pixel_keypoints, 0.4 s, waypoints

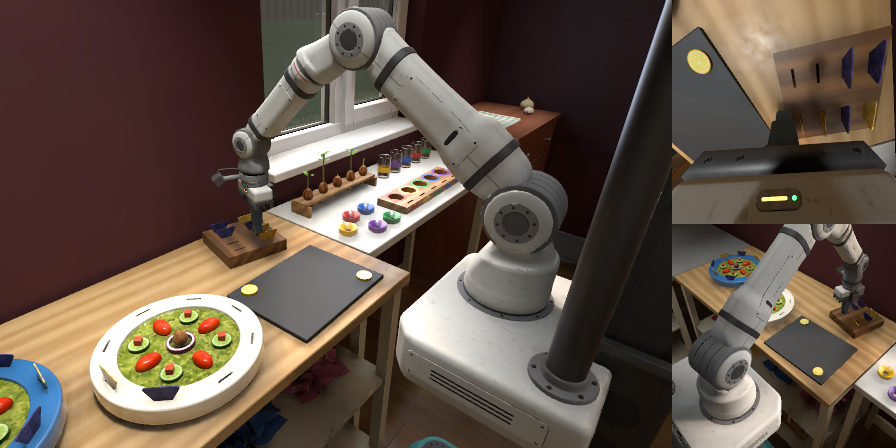R -201 10 1095, -2 90 44, -53 -39 76, 0. Base. Camera 1406, 3 -89 -45

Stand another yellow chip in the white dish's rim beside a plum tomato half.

R428435543434501540428495542 B500500500
